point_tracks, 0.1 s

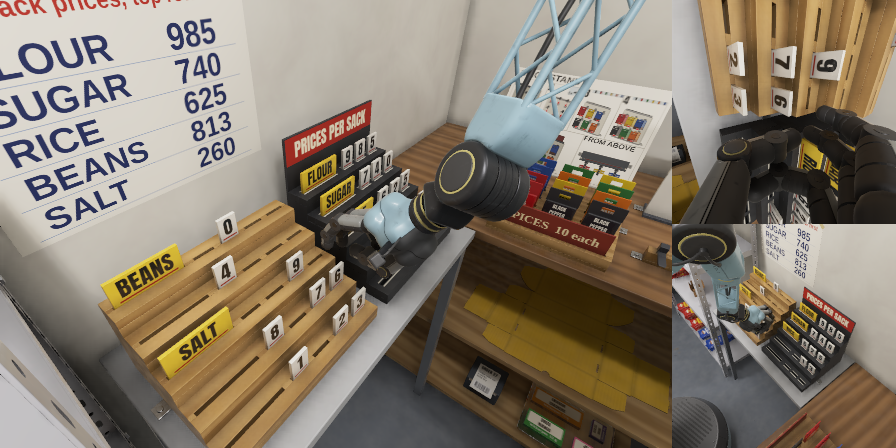R 40 57 652, -49 39 78, -61 -79 1, 4, tips 0 9 162, 30 51 178, 0 37 179, -30 -25 119. Camera 1364, 1 -80 -61
0: (398.5, 229.6, 0.559)
1: (361.0, 259.4, 0.652)
2: (353.0, 249.1, 0.652)
3: (0.000, 0.009, 0.162)
4: (0.030, 0.051, 0.178)
5: (0.000, 0.037, 0.179)
6: (-0.030, -0.025, 0.119)

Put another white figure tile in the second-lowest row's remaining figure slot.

0: (380.1, 250.7, 0.526)
1: (342.5, 278.1, 0.619)
2: (334.1, 266.9, 0.619)
